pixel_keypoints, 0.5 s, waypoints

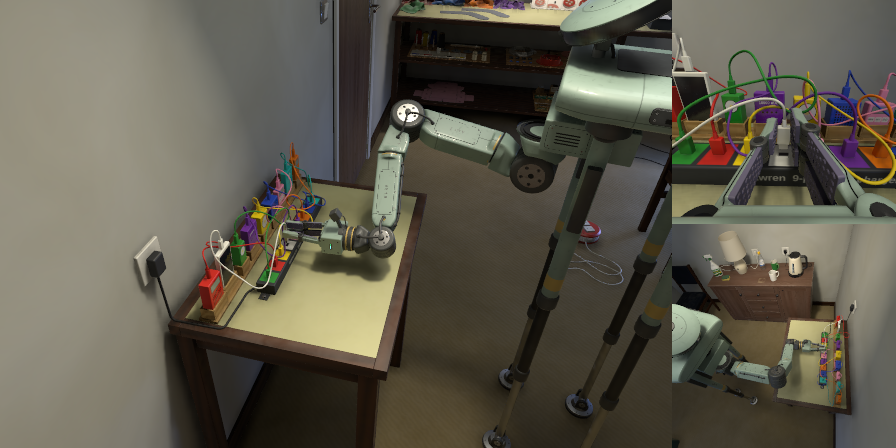R -119 20 1330, -97 -11 23, 25 -57 78, 16. Base. Camera 872, 0 -81 -58

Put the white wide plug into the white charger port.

R498525507453520511456513502 B500500500
